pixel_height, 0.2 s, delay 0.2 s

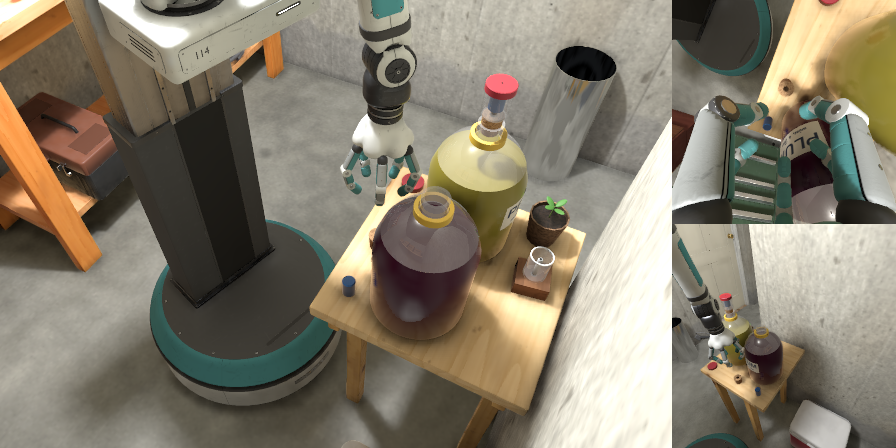R 72 763 702, -1 99 -12, 53 -10 -84, 70, tips 0 -43 146, 40 -13 147, 25 35 147, -25 35 147, -40 -13 147. Base. Camera 964, -1 78 62, 100 1 0

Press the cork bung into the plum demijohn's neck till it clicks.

R377203136500499500499i500500500m500500500r500500500l500500500 B500500500
